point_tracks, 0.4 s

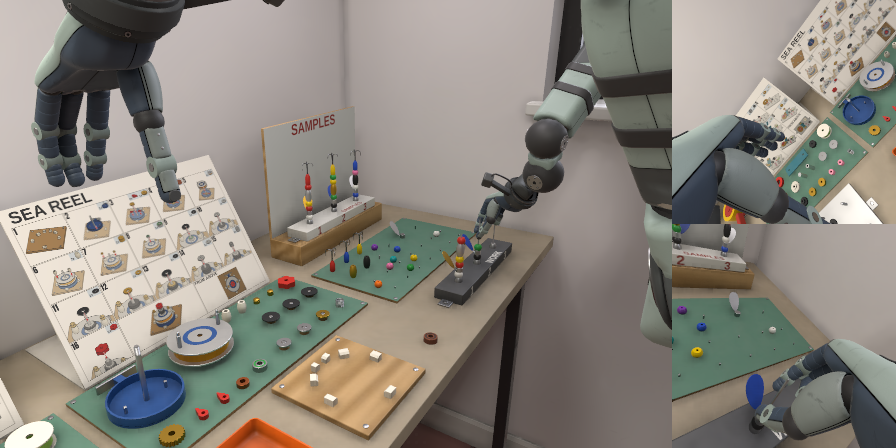R 304 15 1086, -40 84 37, 9 -37 93, 10, tips 13 23 105, 13 55 106, 5 37 57, -8 35 51. L -149 -33 361, 3 93 36, 81 18 -56, 81, tips 13 10 103, 18 -89 104, 3 -89 105, -11 -90 102. Base. Camera 1294, -3 -93 -36
0: (508.0, 180.8, 1.041)
1: (479.5, 232.7, 1.072)
2: (477.1, 227.2, 1.100)
3: (0.013, 0.023, 0.105)
4: (0.013, 0.055, 0.106)
5: (0.005, 0.037, 0.057)
6: (-0.008, 0.035, 0.051)
10: (88.9, -9.4, 0.319)
11: (168.3, 187.1, 0.333)
12: (85.3, 168.0, 0.389)
13: (0.013, 0.010, 0.103)
14: (0.018, -0.089, 0.104)
15: (0.003, -0.089, 0.105)
16: (-0.011, -0.090, 0.102)
base: (0.000, 0.000, 0.000)

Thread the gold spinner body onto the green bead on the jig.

0: (481.8, 162.0, 1.022)
1: (453.8, 215.8, 1.051)
2: (451.8, 209.9, 1.083)
3: (0.012, 0.020, 0.105)
4: (0.013, 0.058, 0.106)
5: (0.005, 0.036, 0.061)
6: (-0.008, 0.034, 0.055)
10: (88.9, -9.5, 0.318)
11: (168.3, 187.1, 0.333)
12: (85.4, 168.0, 0.389)
